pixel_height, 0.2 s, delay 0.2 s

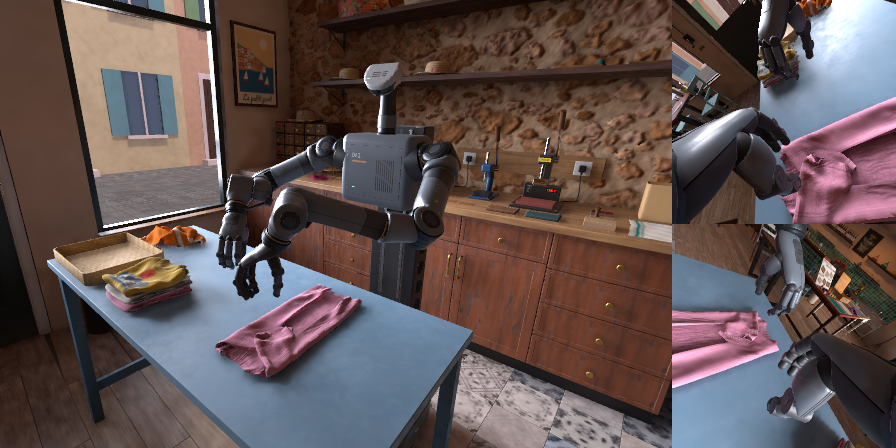R -271 402 920, 1 100 -1, -4 -1 -100, 44, tips 17 17 124, 26 77 125, 6 78 125, -15 78 121. L -164 405 749, 11 99 -7, 94 -13 -33, 45, tips 17 -16 123, 26 -78 125, 6 -77 125, -15 -77 121. Base. Camera 562, 1 30 95, 100 -2 0

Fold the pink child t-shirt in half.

R232271152500507500501t500500500i500500500m500500500r500500500 L270301149501474506501t500500500i500500500m500500500r500500500 B500500500
